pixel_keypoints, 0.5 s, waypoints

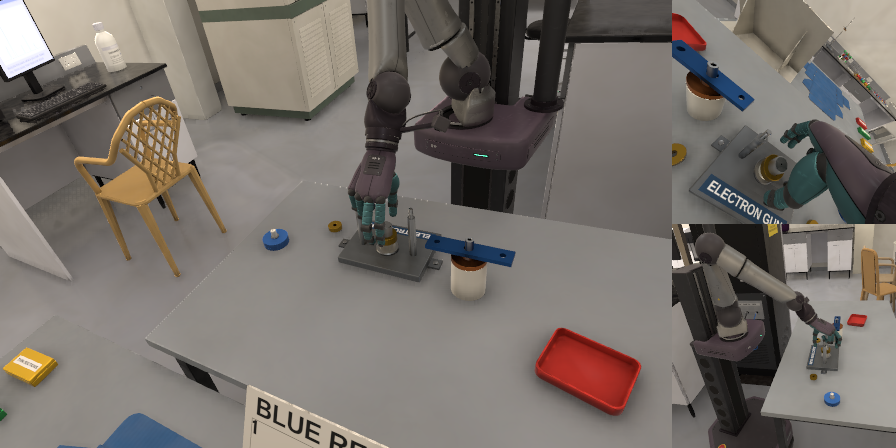R 92 1 819, 16 79 60, -43 60 -68, 74, tips 15 2 125, 24 91 126, 6 91 126, -10 40 66, -21 39 59. Base. Camera 578, -15 -79 -60

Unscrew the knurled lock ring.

R543434520557492517540536519t500500500i500500500m500500500r500500499l501500500 B500500500
